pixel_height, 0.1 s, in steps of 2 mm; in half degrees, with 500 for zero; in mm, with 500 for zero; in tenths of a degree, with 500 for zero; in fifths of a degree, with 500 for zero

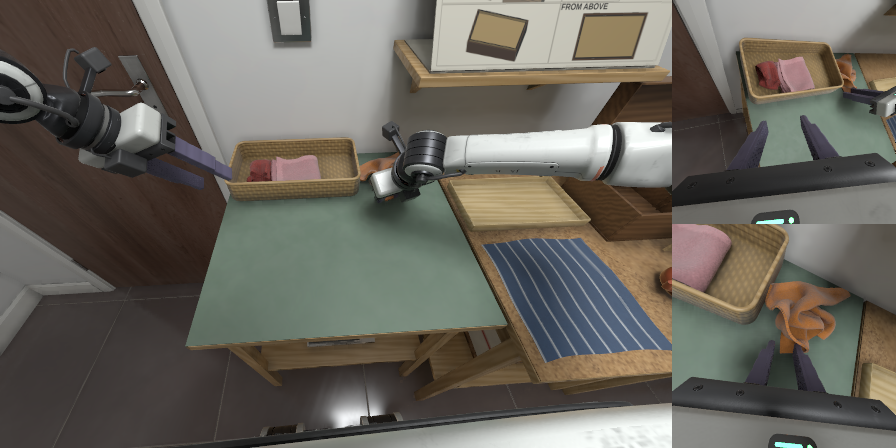R 133 453 477, -3 84 54, 95 -15 28, 34. L -238 313 378, 37 82 44, 92 -39 -7, 60. Base. Head -5 50. Camera 1273, 0 77 64, 100 0 0

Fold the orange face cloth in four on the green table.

R386193407501500500490 L210176480 B500500500
